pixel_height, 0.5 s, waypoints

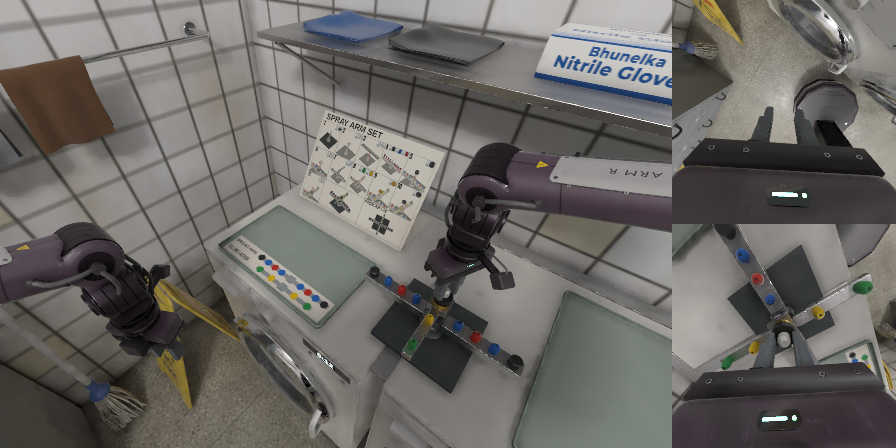R 221 515 353, 0 100 0, -92 0 -40, 24. L -332 597 266, 1 100 -1, 99 -1 -16, 30. Base. Camera 675, 0 69 73, 100 0 0

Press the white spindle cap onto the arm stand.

R449288173500500500508 L167350078 B500500500
